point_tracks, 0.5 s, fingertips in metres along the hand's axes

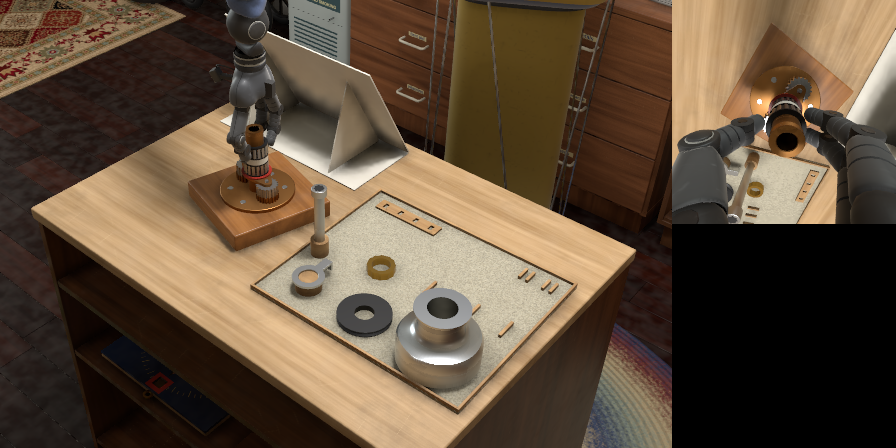R -162 -160 1833, -1 78 63, 44 -56 70, 50, tips 0 -37 176, 15 35 177, -15 36 178. Base. Camera 1175, 0 -78 -62
0: (250.6, 90.5, 1.758)
1: (244.6, 151.8, 1.809)
2: (262.2, 134.2, 1.858)
3 thumb: (0.000, -0.037, 0.176)
4 index: (0.015, 0.035, 0.177)
5 middle: (-0.015, 0.036, 0.178)
base: (0.000, 0.000, 0.000)

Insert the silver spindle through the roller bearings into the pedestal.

0: (252.5, 75.5, 1.736)
1: (246.0, 138.2, 1.786)
2: (264.5, 120.3, 1.837)
3 thumb: (0.000, -0.038, 0.177)
4 index: (0.015, 0.037, 0.178)
5 middle: (-0.015, 0.037, 0.178)
